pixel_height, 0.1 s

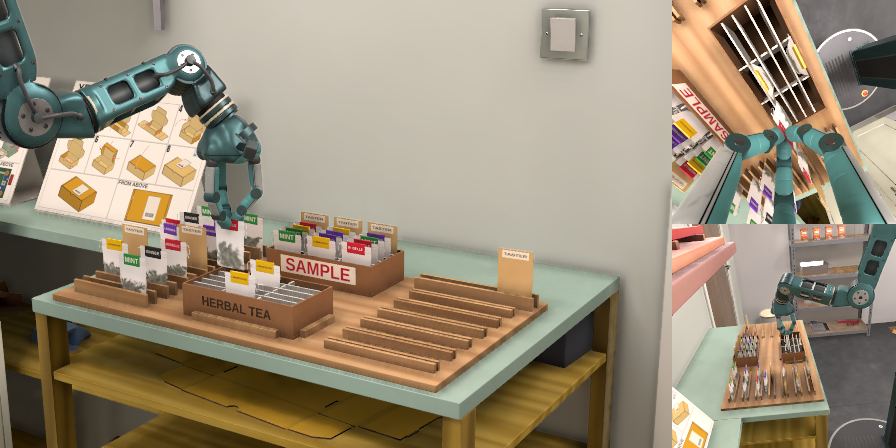R -172 459 1700, -1 100 -6, -100 -1 5, 0, tips 0 -7 152, 9 5 152, -6 4 152. Base. Camera 614, 0 27 96, 100 1 0

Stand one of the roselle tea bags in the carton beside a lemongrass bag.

R229220151500501499499t500508496i488493493m510494494 B500500500
